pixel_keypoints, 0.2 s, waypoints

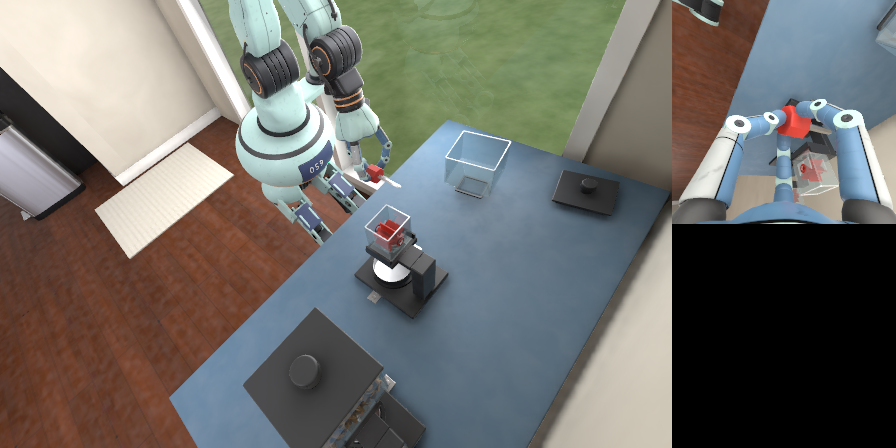R 75 -124 754, 30 75 59, 65 29 -70, 22, tips 0 -6 144, 22 12 146, -23 13 146. Base. Camera 686, -22 -59 -78

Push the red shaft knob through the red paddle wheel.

R486393430498466426507469438t500510494i479492490m522492490 B500500500
